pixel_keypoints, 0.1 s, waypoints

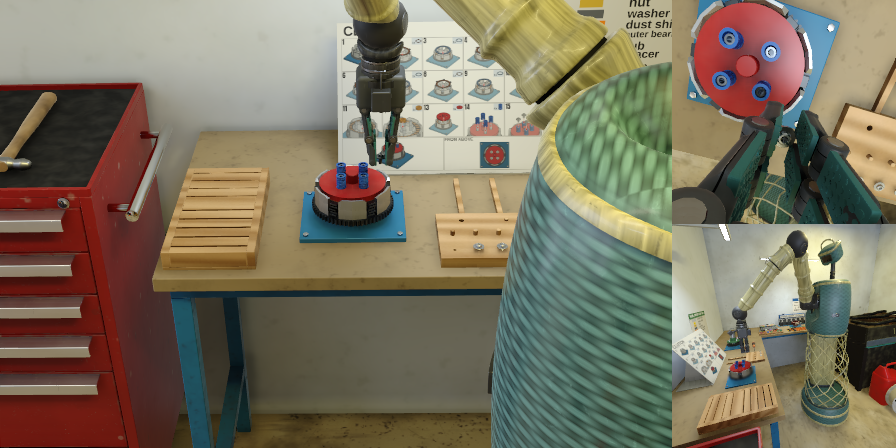R 77 -127 1591, 3 85 53, 100 -1 -3, 14. Base. Camera 895, -3 -85 -53

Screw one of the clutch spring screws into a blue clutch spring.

R511279527507373525518373525 B500500500
